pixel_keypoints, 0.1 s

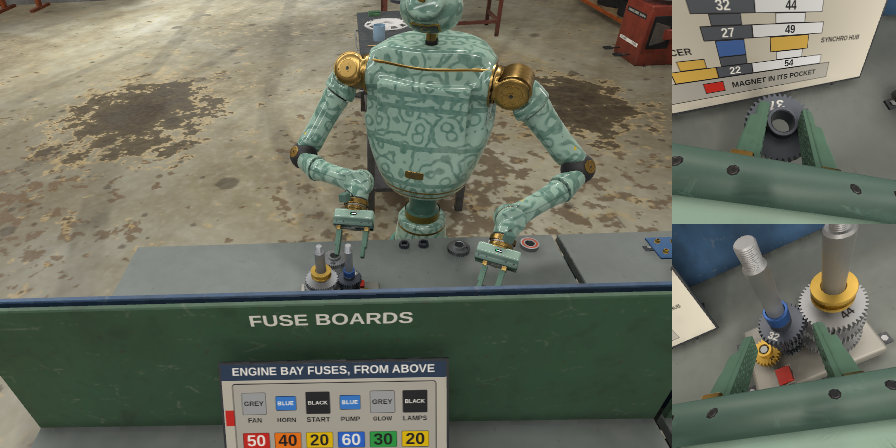R 39 79 1330, -14 95 -29, -97 -7 22, 60. L 401 176 1273, -37 90 -22, -88 -26 40, 31. Base. Camera 1018, -5 -80 -60

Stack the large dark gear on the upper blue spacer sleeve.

R514480532522540532495536533 L651521484630579482637583491 B500500500
